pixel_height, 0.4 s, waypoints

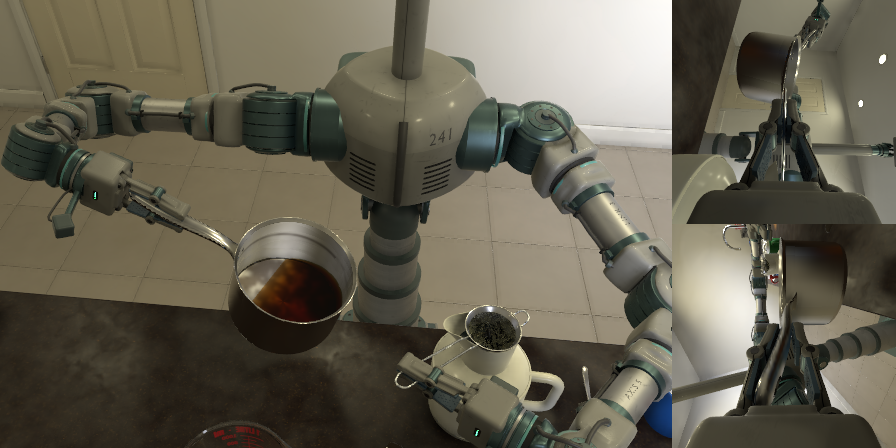R -227 616 638, 91 34 -24, -33 94 8, 18. L 95 697 437, -80 -1 60, 0 -100 -1, 1. Base. Camera 905, 0 71 71, 100 0 0

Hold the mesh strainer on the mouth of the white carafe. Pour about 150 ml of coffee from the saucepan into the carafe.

R223168346505517511483 L410368207499500501499 B500500500
